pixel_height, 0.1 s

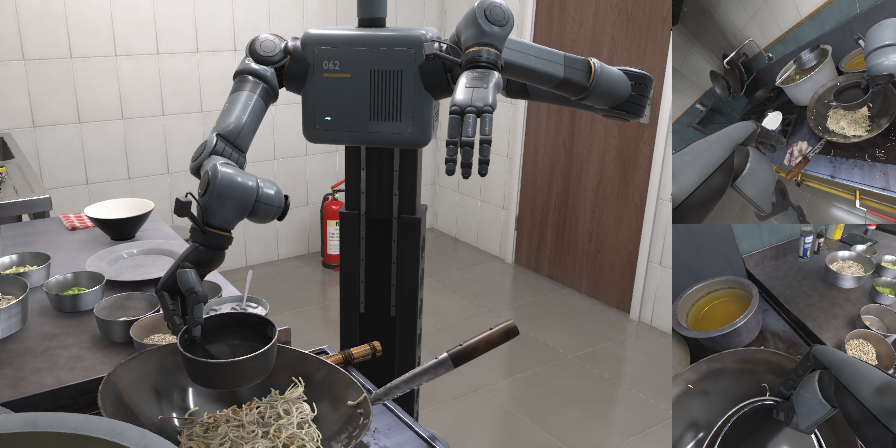R -221 467 880, 19 78 -60, -79 48 37, 0, tips 15 34 123, 23 46 123, 6 51 126, -13 48 121. L 194 239 1020, 0 100 0, 26 0 97, 96, tips 17 13 122, 29 -106 123, 6 -107 125, -18 -107 121. Camera 636, 0 32 95, 100 1 0

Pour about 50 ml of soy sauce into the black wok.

R185333171499500499500t507533484i498482490m500487493r500496498 L461157398
